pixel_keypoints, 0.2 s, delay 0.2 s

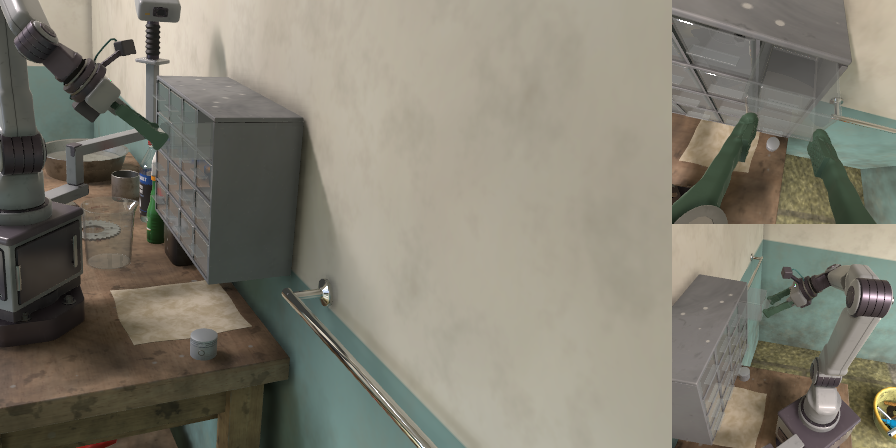R -303 -150 1135, 63 54 56, 44 35 -83, 55. Camera 703, 10 -93 -34

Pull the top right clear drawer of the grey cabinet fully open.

R220291478280357476287371482
